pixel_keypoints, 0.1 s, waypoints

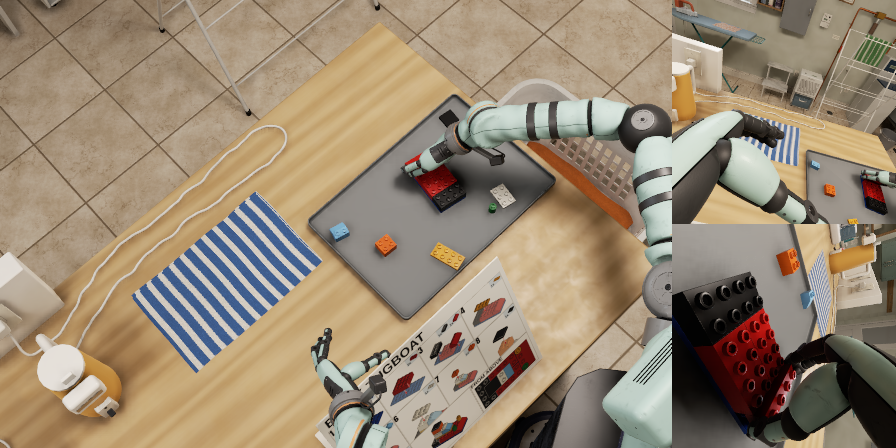R 184 -130 1859, -18 -1 98, -84 53 -15, 58, tips 14 5 105, 17 76 105, 3 76 105. L 30 188 1377, 46 -48 74, 89 25 -39, 81, tips 13 10 103, 18 -89 104, 3 -90 105. Base. Camera 1701, -8 -39 -92

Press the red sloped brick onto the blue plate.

R603404502599398502575421503t501521498i500486499m501492499 L481750500547694500490664500i500500500m500500500 B500500500
